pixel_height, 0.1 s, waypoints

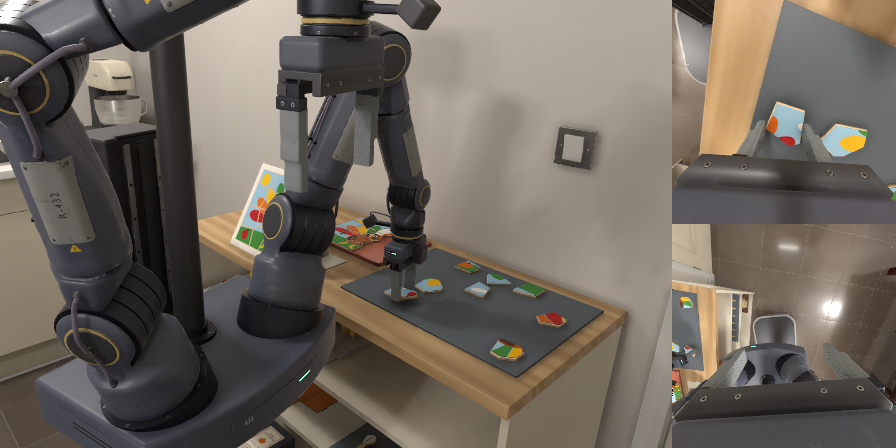R -1 134 527, 0 100 0, -55 0 -84, 110. L 156 550 1073, 0 100 0, 56 0 83, 52. Base. Camera 587, 1 35 94, 100 -2 0

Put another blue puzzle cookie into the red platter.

R332164453500500500500 L402279049500510500495 B500500499
